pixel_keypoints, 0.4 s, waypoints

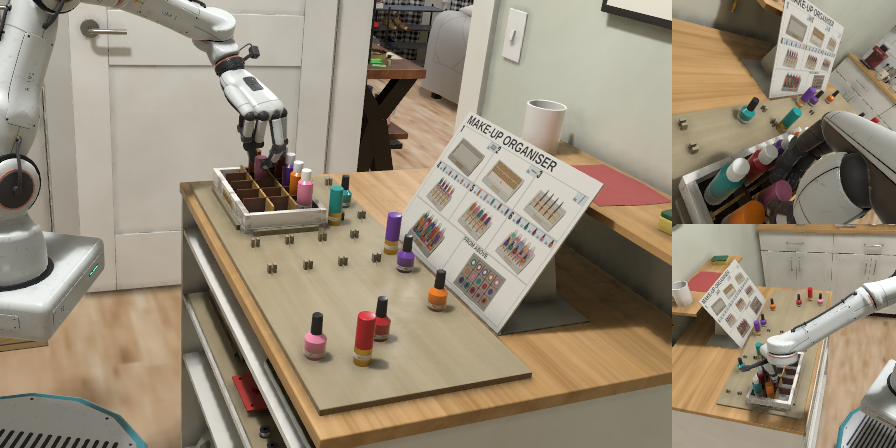R -165 -145 1692, -8 92 39, 78 30 -55, 19, tips 20 46 177, 33 85 178, 9 87 178, -15 61 80, -31 59 72. Camera 668, 8 -91 -40

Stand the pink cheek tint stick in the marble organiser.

R426320500420397498428401503t502511497i499494498m499496498r500500500l501500500
